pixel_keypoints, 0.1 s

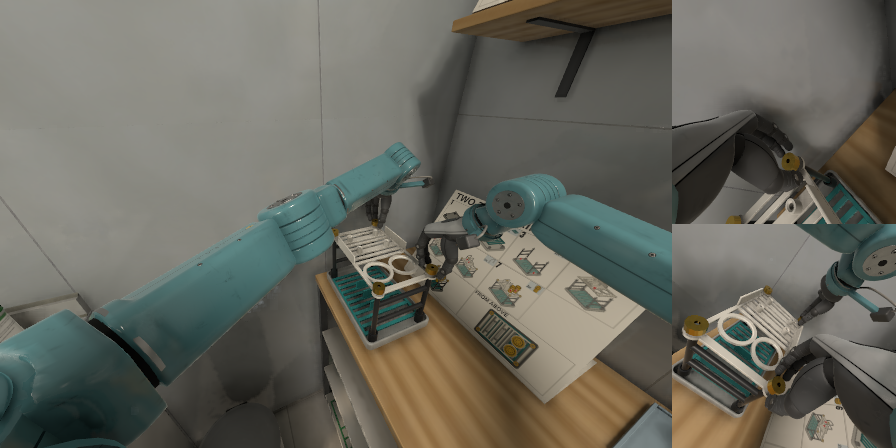R 212 92 489, 0 87 49, -34 -46 82, 32, tips 15 23 124, 24 70 125, 7 70 125. L 122 -13 674, -1 87 49, 28 47 -84, 32, tips 15 -23 125, 24 -70 126, 6 -70 125. Base. Head 34 29. Camera 508, 0 -87 -49

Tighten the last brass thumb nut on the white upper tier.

R609490501603572507588553495t500504500i500497500m500497500 L543435501542497506537488495t500494500i500504500m500503500 B500500500
